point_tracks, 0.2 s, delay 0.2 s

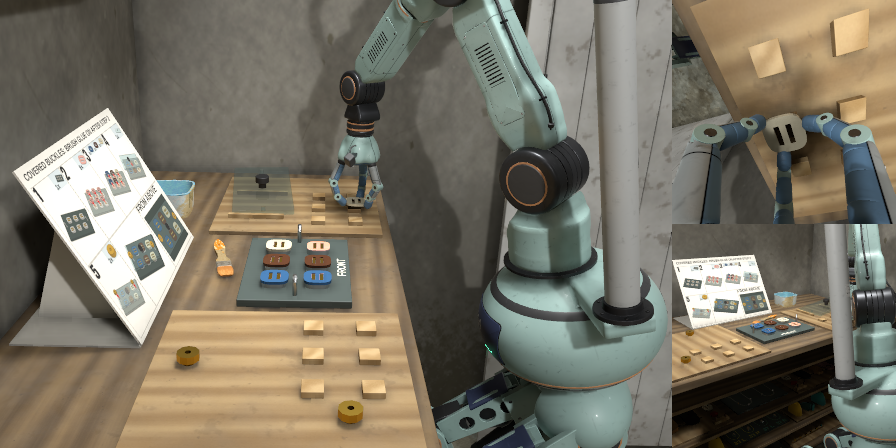R 47 -56 1558, -3 93 36, -71 -27 65, 47, tips 0 -31 146, 27 16 146, -27 16 146. Base. Camera 539, 3 -93 -36
0: (358.4, 146.2, 1.515)
1: (366.9, 201.8, 1.536)
2: (345.3, 194.4, 1.579)
3: (0.000, -0.031, 0.146)
4: (0.027, 0.016, 0.146)
5: (-0.027, 0.016, 0.146)
base: (0.000, 0.000, 0.000)

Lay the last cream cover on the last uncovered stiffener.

0: (355.3, 127.5, 1.469)
1: (361.6, 184.3, 1.495)
2: (344.3, 178.7, 1.529)
3: (0.000, -0.022, 0.143)
4: (0.016, 0.009, 0.142)
5: (-0.017, 0.009, 0.143)
